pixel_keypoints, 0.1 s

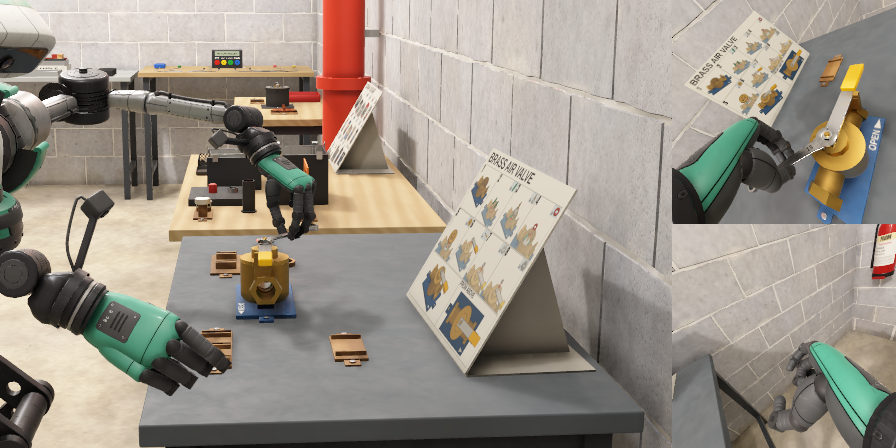R -136 149 1217, 62 48 62, 64 16 -76, 25, tips 16 19 106, 16 75 108, 6 43 74, -10 40 66, -21 39 60. L -82 13 1988, 3 99 17, -85 -7 53, 8, tips 15 -32 124, 24 -55 125, 6 -56 125, -10 -43 56, -22 -42 51. Base. Camera 534, 0 -98 -20

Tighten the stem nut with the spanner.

R295631500363694502388711499t500500500i500500500m500500500r500500500l500500500 L453409499451509498460510500t502480493i498510496m499509495r500500500l501501501 B500500500
